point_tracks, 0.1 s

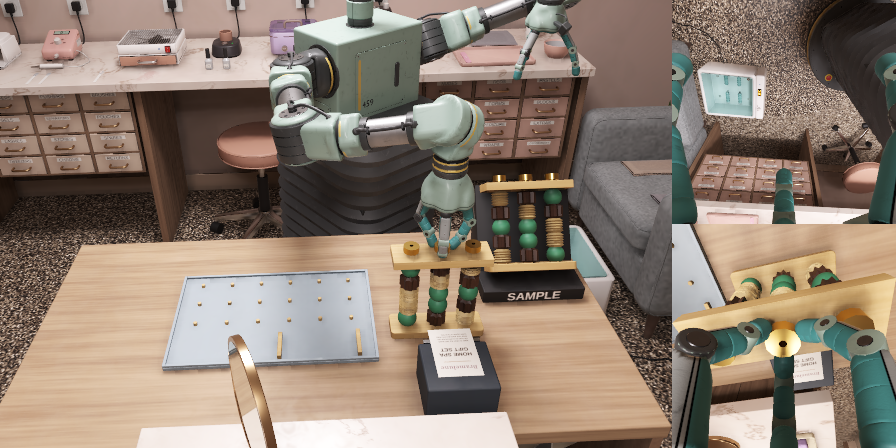R 193 37 1146, 2 84 54, 77 34 -55, 22, tips 0 -19 146, 16 9 145, -16 9 146. L 486 -376 1517, 2 84 54, -78 35 -52, 142, tips 0 82 147, 71 -41 147, -71 -41 147. Base. Camera 859, -2 -84 -54
0: (447.2, 185.7, 1.081)
1: (432.1, 239.6, 1.158)
2: (452.1, 247.9, 1.135)
3: (0.000, -0.019, 0.146)
4: (0.016, 0.009, 0.145)
5: (-0.016, 0.009, 0.146)
10: (546.9, 14.3, 1.451)
11: (517.2, 73.3, 1.475)
12: (559.0, 58.1, 1.558)
13: (0.000, 0.082, 0.147)
14: (0.071, -0.041, 0.147)
15: (-0.071, -0.041, 0.147)
base: (0.000, 0.000, 0.000)

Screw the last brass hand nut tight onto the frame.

0: (446.8, 184.9, 1.080)
1: (434.9, 240.4, 1.152)
2: (448.2, 245.5, 1.138)
3: (0.000, -0.012, 0.144)
4: (0.009, 0.005, 0.142)
5: (-0.009, 0.002, 0.143)
10: (546.9, 14.4, 1.451)
11: (517.1, 73.4, 1.475)
12: (559.0, 58.1, 1.558)
